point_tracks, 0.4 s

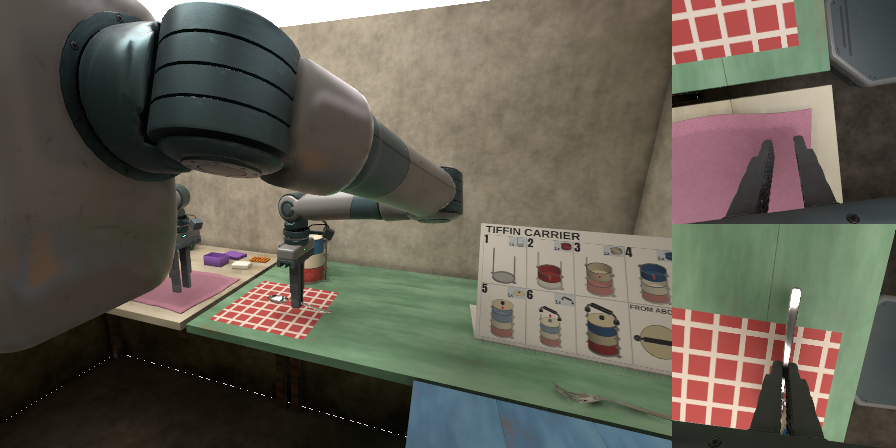R -104 209 817, -2 98 22, -31 20 -93, 6. L -449 179 888, -2 98 22, -31 20 -93, 25. Base. Camera 437, 2 -98 -22
0: (295.9, 258.3, 0.792)
1: (298.4, 298.9, 0.829)
2: (294.3, 303.1, 0.805)
10: (177.0, 245.0, 0.862)
11: (174.7, 287.7, 0.867)
12: (186.9, 281.6, 0.909)
base: (0.000, 0.000, 0.000)

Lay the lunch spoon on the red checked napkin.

0: (269.8, 253.8, 0.825)
1: (272.7, 293.3, 0.861)
2: (269.1, 296.3, 0.842)
10: (176.9, 245.0, 0.862)
11: (174.7, 287.7, 0.867)
12: (186.8, 281.7, 0.909)
